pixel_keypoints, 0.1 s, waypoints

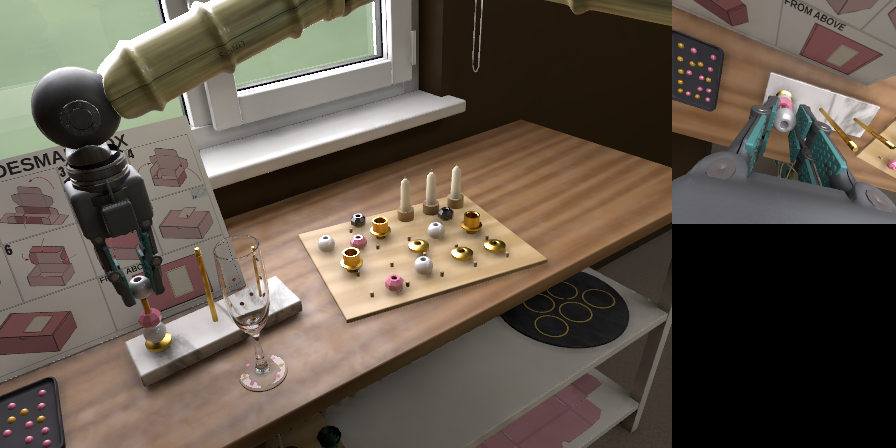R -259 73 675, 8 85 51, 83 -35 44, 25. Camera 1286, -8 -86 -51

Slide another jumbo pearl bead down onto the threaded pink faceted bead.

R276470506290596509317581502
